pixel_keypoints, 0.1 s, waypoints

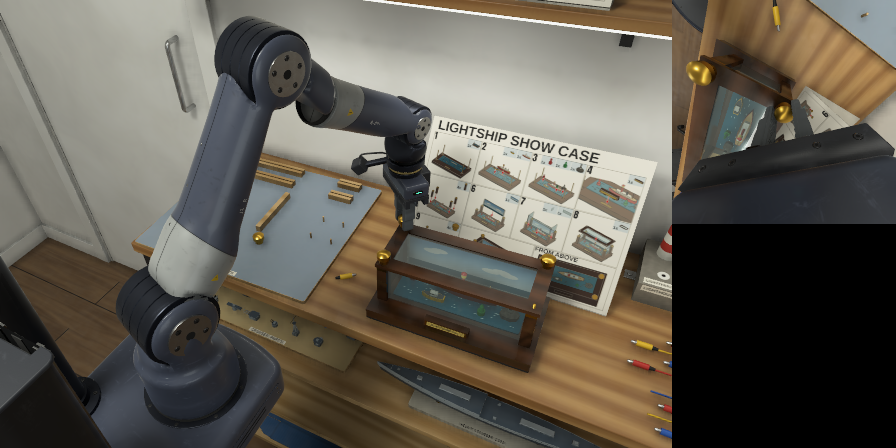R 135 -10 1112, 6 75 66, -31 -61 73, 24. Base. Camera 877, -6 -75 -66

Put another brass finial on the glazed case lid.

R568420502568497510564488494 B500500500
